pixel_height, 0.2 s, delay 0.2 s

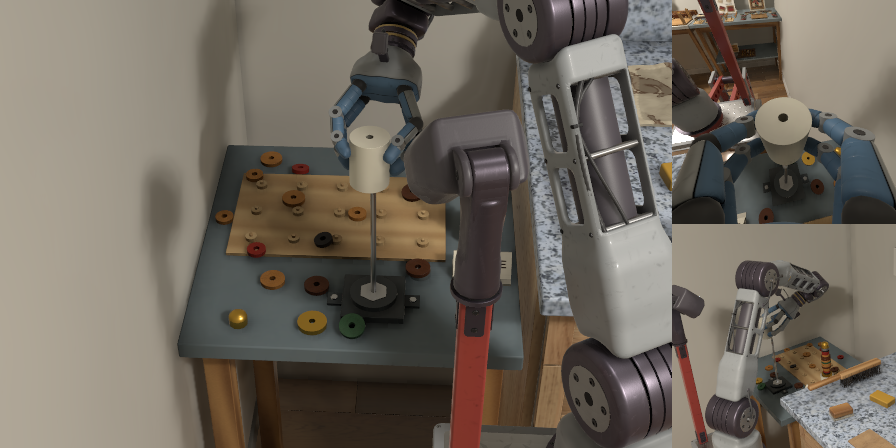R 24 851 1162, -22 51 -83, -97 0 25, 38, tips 19 -27 146, 18 27 146, -18 29 146, -18 -30 146. Camera 1118, -1 64 77, 100 2 0

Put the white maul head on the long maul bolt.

R372150262502500499485t500514495i500477492m500476492r500526492
